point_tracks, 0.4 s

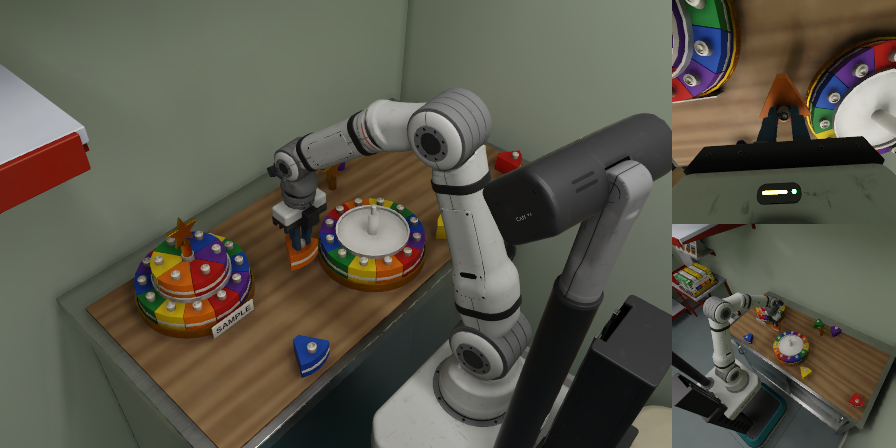R -76 38 1299, 0 73 68, 72 -47 50, 18. Base. Camera 1941, 0 -73 -68
0: (298.3, 198.9, 1.217)
1: (293.8, 244.7, 1.289)
2: (306.9, 236.2, 1.308)
base: (0.000, 0.000, 0.000)

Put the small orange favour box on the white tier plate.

0: (343.9, 170.5, 1.179)
1: (335.4, 216.1, 1.259)
2: (351.9, 214.7, 1.262)
